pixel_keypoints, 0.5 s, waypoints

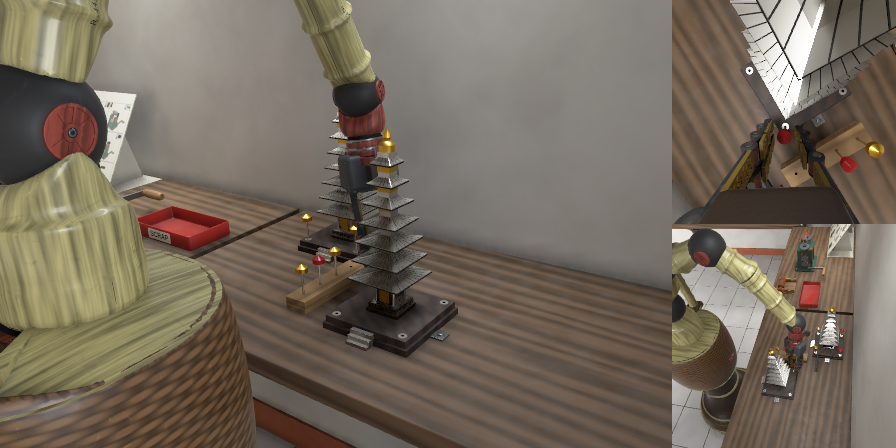R 76 53 1082, 14 97 20, -93 20 -32, 32. Base. Camera 514, -5 -93 -35

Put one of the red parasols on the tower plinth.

R532441511554538502528547502 B500500500
